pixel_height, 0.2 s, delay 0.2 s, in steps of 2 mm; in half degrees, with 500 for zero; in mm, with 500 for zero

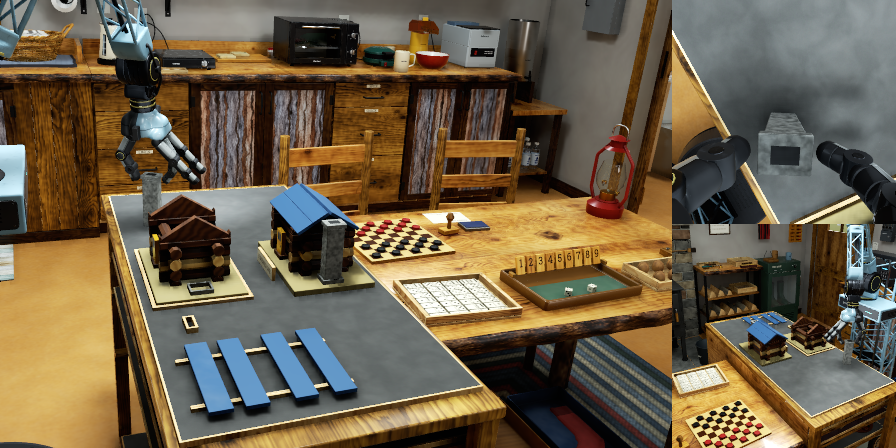R -433 553 1718, 3 99 17, 99 -1 -13, 57, tips 0 -42 176, 30 122 159, 0 39 178, -30 123 159. Camera 1564, 2 36 93, 100 -7 0

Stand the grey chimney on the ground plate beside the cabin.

R150189484500500500501t500499500i500503497m500500500r500502498
